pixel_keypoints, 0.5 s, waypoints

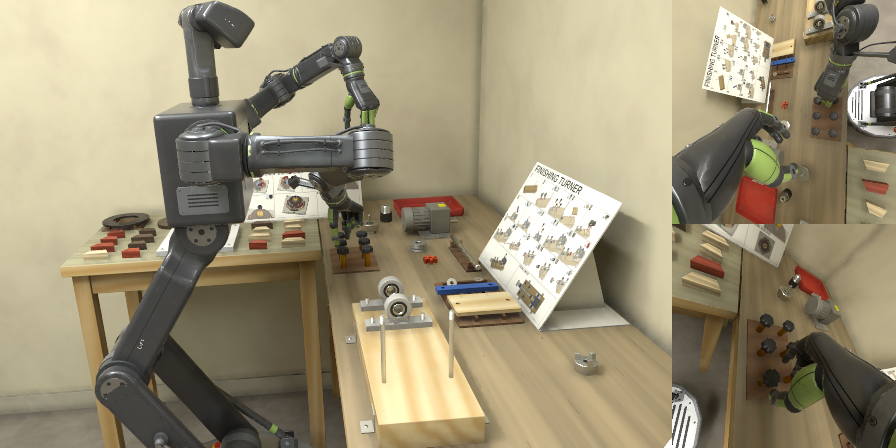R 17 38 1562, 5 95 30, 44 -29 85, 30, tips 15 16 124, 15 77 125, 6 44 74, -10 40 66, -22 39 60. L 52 -265 1646, -18 83 53, -64 -51 57, 40, tips 15 -19 124, 23 -75 126, 6 -74 125, -10 -41 66, -21 -39 60. Base. Camera 1407, -5 -95 -29

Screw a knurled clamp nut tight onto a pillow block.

R504471506501540504510530508t500499500i500500500m500500500r500500500l500500500 L526298500t499500500r500500500l500500500 B500500500
